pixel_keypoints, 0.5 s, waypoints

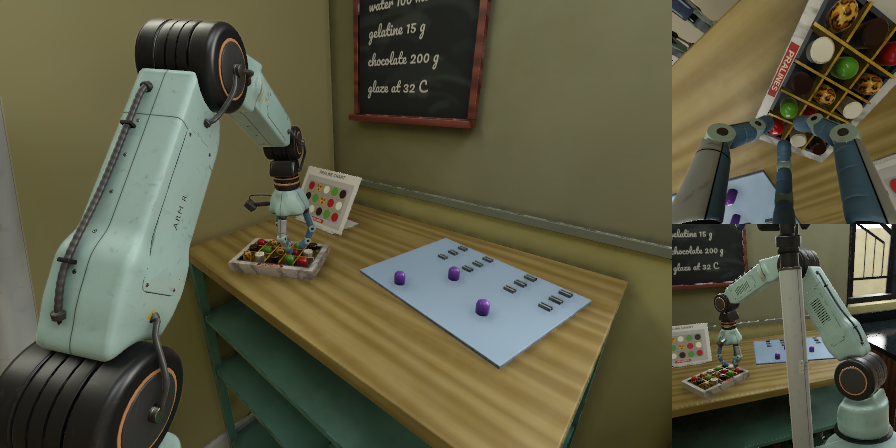R -108 52 864, 4 92 39, 31 -38 87, 27, tips 0 -22 147, 19 10 146, -18 11 147. Base. Camera 454, -3 -92 -39

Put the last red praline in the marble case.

R448469513449542512456528513t500500500i500500500m501499500 B500500500
